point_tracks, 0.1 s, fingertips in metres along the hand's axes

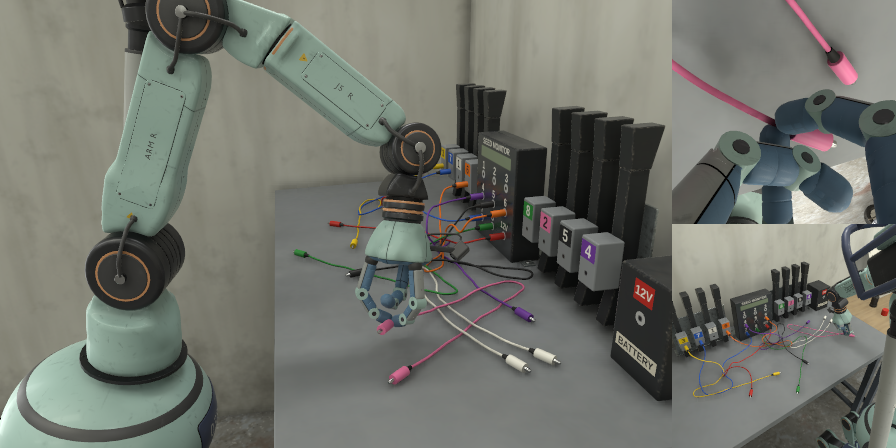R 80 144 766, -10 99 3, -45 -2 -89, 14, tips 0 29 103, 8 -1 135, -8 -2 135. Base. Camera 447, -6 -94 -33
0: (398.9, 240.3, 0.762)
1: (394.3, 320.9, 0.781)
2: (386.1, 324.3, 0.751)
3 thumb: (0.000, 0.029, 0.103)
4 index: (0.008, -0.001, 0.135)
5 middle: (-0.008, -0.002, 0.135)
base: (0.000, 0.000, 0.000)

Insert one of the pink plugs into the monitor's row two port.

0: (394.9, 222.4, 0.781)
1: (394.8, 301.9, 0.797)
2: (392.0, 305.2, 0.764)
3 thumb: (0.000, 0.028, 0.103)
4 index: (-0.008, -0.003, 0.125)
5 middle: (0.008, -0.002, 0.124)
